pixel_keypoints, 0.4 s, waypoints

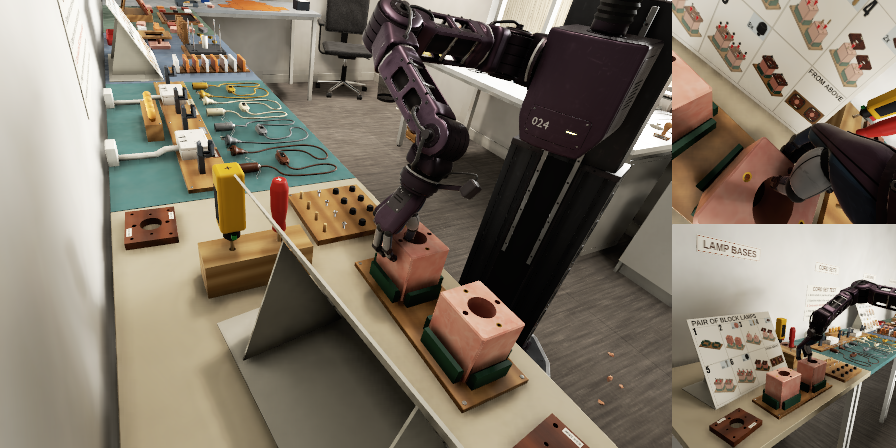R 112 45 698, 16 72 68, -87 42 -24, 15, tips 12 29 104, 19 57 105, 4 57 105, -8 36 47, -18 35 42. Base. Camera 519, 10 -81 -57

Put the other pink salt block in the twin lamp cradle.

R557461502567533500557541505t503533481i498481493m501483492r500500500l500500500 B500500500
